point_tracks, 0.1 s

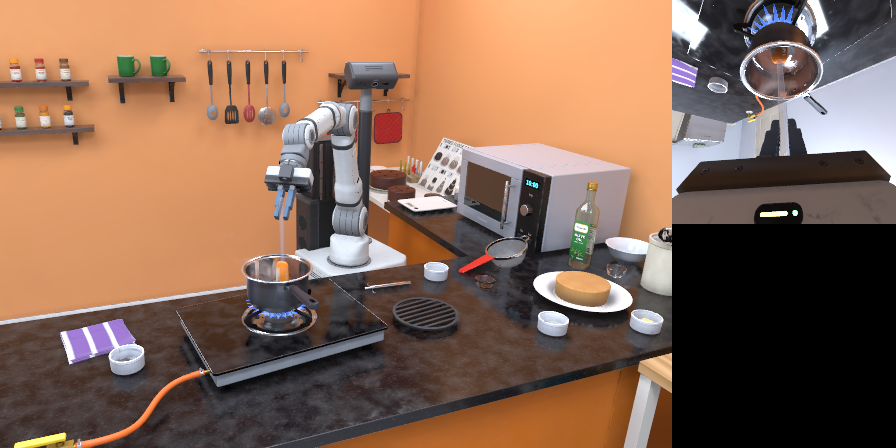R -131 -24 1356, -15 90 -42, 98 8 -18, 11. Base. Camera 740, 2 -94 -33
0: (290.1, 170.6, 1.406)
1: (274.7, 212.6, 1.359)
2: (287.0, 213.6, 1.353)
base: (0.000, 0.000, 0.000)

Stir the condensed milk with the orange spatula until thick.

0: (278.8, 171.8, 1.391)
1: (264.9, 214.5, 1.344)
2: (272.9, 215.2, 1.340)
